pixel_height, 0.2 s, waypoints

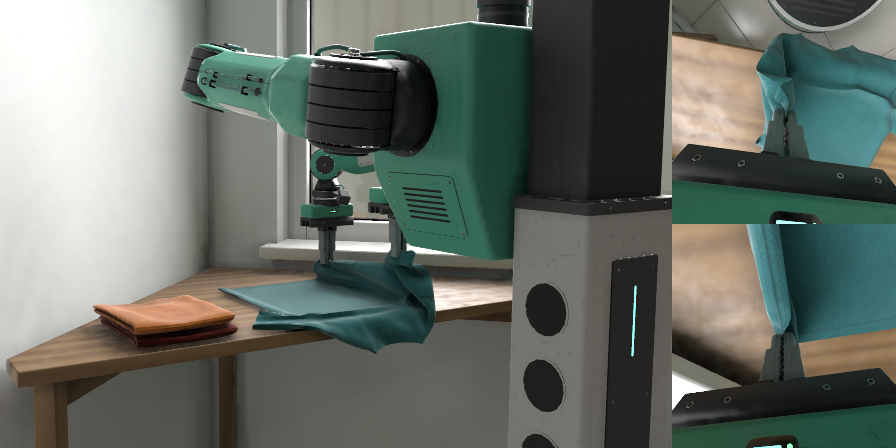R -18 290 1809, 0 100 0, -84 0 -55, 2. L 120 234 1560, 0 100 0, -85 0 -53, 3. Base. Camera 347, 0 12 99, 100 -1 0

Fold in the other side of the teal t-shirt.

R321258057500500500498 L383253108500514501498 B500500500
